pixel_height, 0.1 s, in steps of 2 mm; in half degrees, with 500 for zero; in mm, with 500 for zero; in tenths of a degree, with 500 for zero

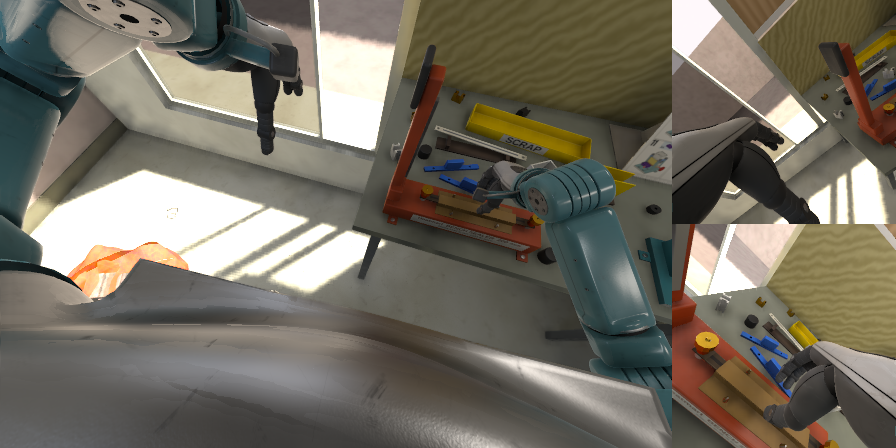R 322 474 286, 0 100 0, 32 0 95, 35, tips 15 22 125, 23 71 125, 6 72 126. L -77 253 293, 0 100 0, -24 0 -97, 96, tips 15 12 123, 21 -106 124, 4 -106 125. Base. Camera 1360, 0 90 43, 100 0 0

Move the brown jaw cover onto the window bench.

R478205435499499500500t500500500i500500500m500500500 L281113553
